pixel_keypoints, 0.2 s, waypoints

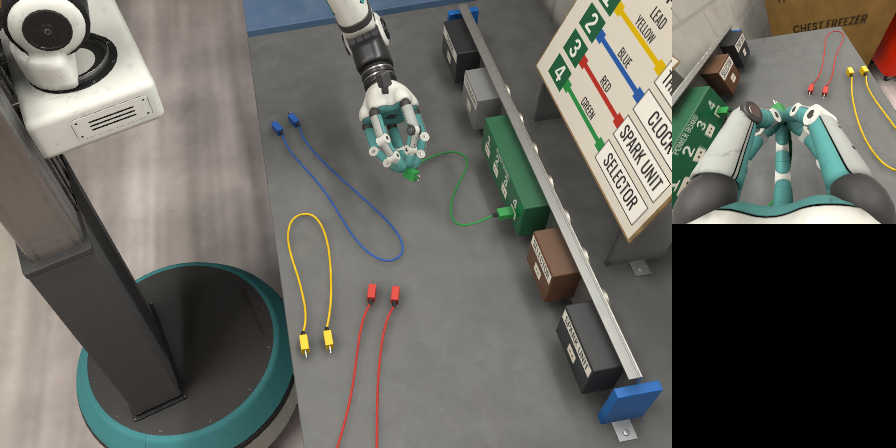R 119 -104 1173, 26 93 -25, -47 34 81, 6, tips 0 -10 143, 11 -3 146, 8 7 145, -9 9 145, -12 -4 146. Base. Camera 1016, -7 -60 -80

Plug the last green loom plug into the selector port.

R557337490585423487578431481t500502499i488503493m493494495r507495495l512503493 B500500500
